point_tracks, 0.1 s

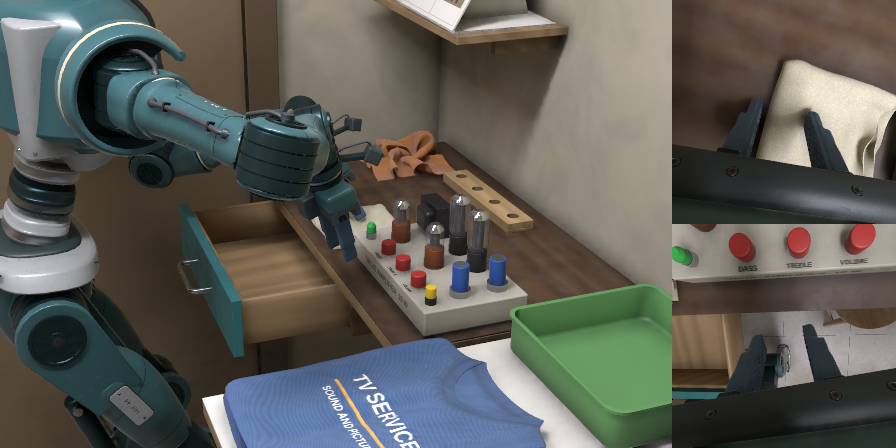R 8 33 1569, 23 81 54, 49 38 -78, 39. L 32 -29 1889, 46 76 46, 34 33 -88, 45. Base. Camera 1567, -1 -91 -41
0: (321.6, 179.6, 1.505)
1: (330.8, 237.2, 1.593)
2: (350.0, 252.5, 1.546)
10: (321.9, 156.2, 1.833)
11: (358.7, 212.9, 1.860)
12: (346.1, 201.8, 1.917)
base: (0.000, 0.000, 0.000)

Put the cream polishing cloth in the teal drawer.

0: (321.7, 179.6, 1.505)
1: (330.9, 237.2, 1.593)
2: (350.0, 252.5, 1.546)
10: (321.7, 159.6, 1.836)
11: (358.4, 216.2, 1.863)
12: (345.9, 205.1, 1.920)
